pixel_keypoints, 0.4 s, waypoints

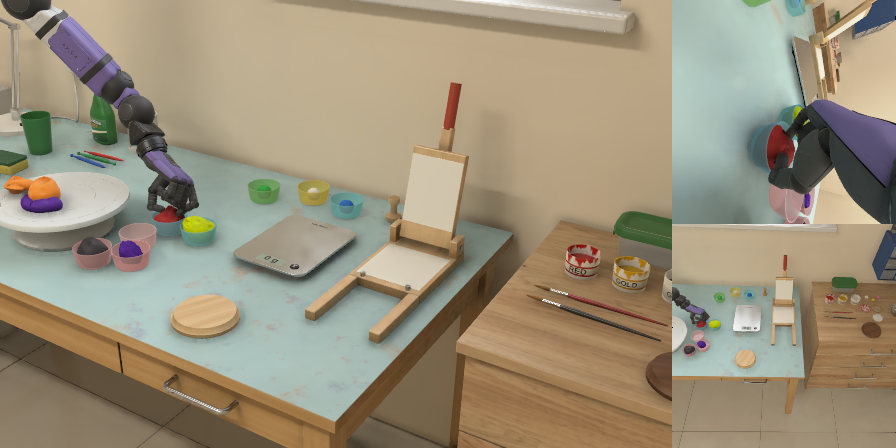R -352 -14 1706, -19 98 -4, 96 18 -23, 8, tips 15 28 103, 18 67 104, 7 33 77, -8 29 69, -17 31 61. Base. Camera 773, 1 -90 -44

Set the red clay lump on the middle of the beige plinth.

R344405500327487499336489500t503512497i502488495m500499495r500499495l500500496
